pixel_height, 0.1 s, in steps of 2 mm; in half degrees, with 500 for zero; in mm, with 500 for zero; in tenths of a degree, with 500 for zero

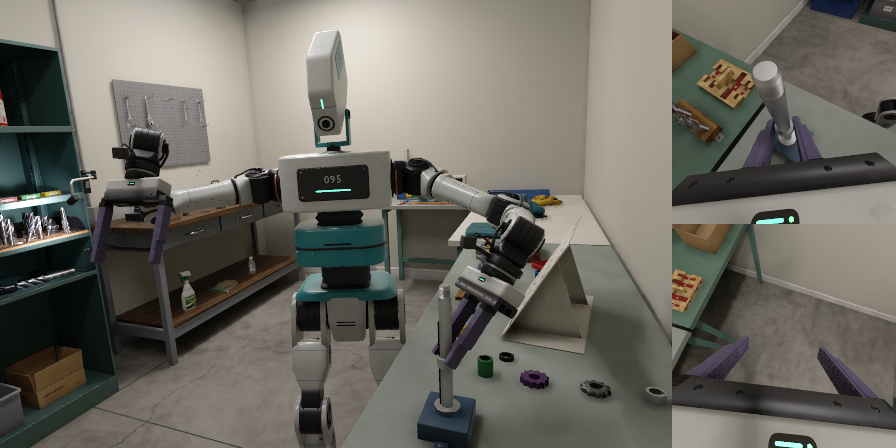R -444 204 868, -12 88 -45, -97 0 25, 128. L 175 399 746, -60 79 -16, -26 0 97, 33. Base. Camera 1325, -1 19 98, 100 7 0

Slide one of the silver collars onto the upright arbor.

L446373444500500500467 B500500500
